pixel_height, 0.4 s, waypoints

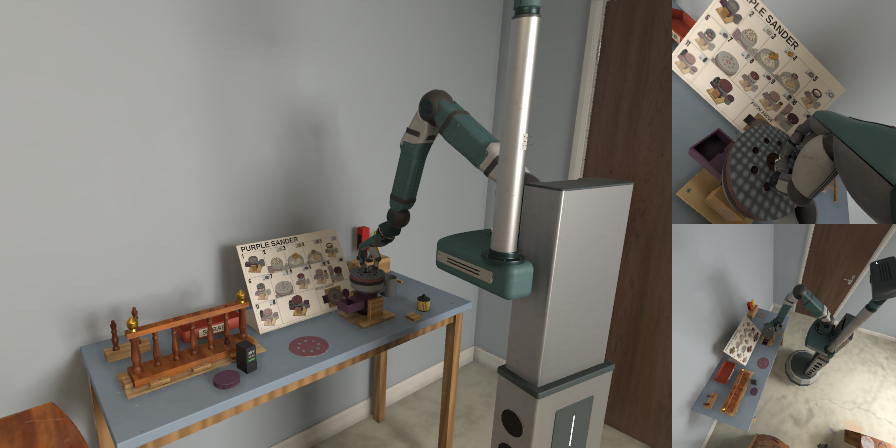R 113 510 1436, -2 100 -2, -64 0 76, 1, tips 17 34 107, 19 56 108, 7 43 70. Base. Camera 684, 0 23 97, 100 0 0

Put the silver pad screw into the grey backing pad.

R367270169501504505499t500501500i501499500m500500500
